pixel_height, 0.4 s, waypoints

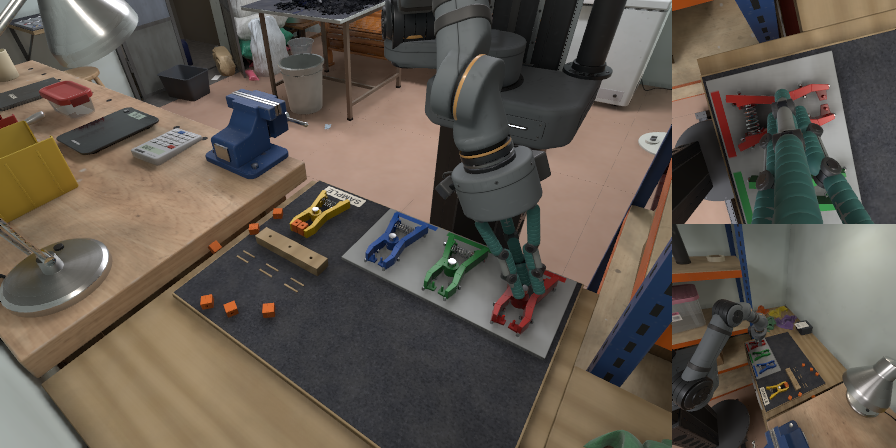R 246 466 389, 35 90 -27, -17 -22 -96, 16. Base. Camera 529, -4 65 76, 100 7 0

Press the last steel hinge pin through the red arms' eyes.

R522291045500500500493 B500500500
